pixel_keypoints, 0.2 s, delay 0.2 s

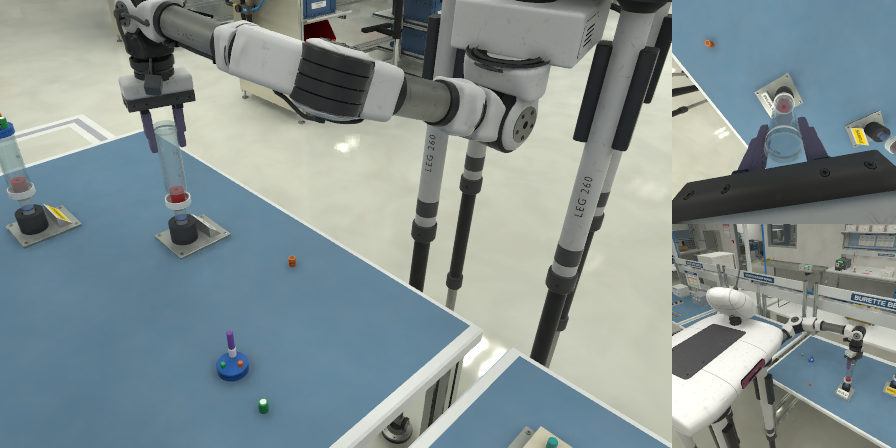R -298 -145 975, 0 83 56, -88 27 -40, 39. Base. Camera 642, 1 -83 -56

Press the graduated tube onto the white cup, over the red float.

R321296513346389509321397516 B500500500
